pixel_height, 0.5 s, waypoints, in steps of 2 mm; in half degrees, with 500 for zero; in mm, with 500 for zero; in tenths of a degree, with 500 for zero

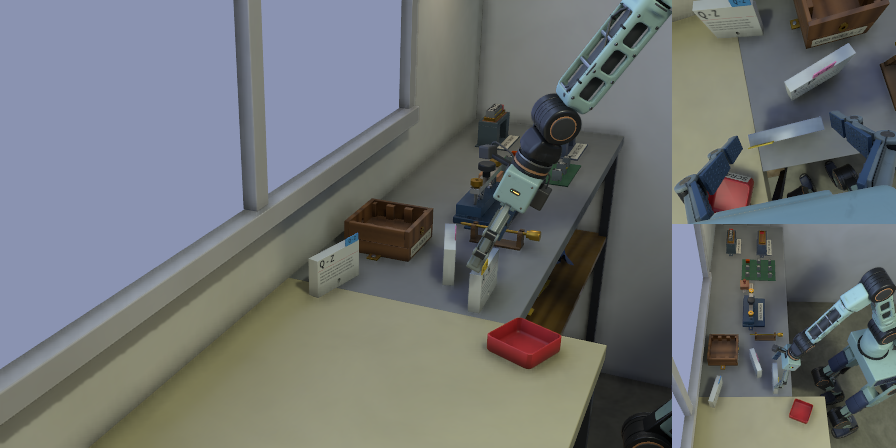R 264 660 1432, -34 93 15, 40 0 92, 138. Base. Camera 1551, 0 39 92, 100 0 0

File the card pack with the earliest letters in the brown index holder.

R482269428500500500500
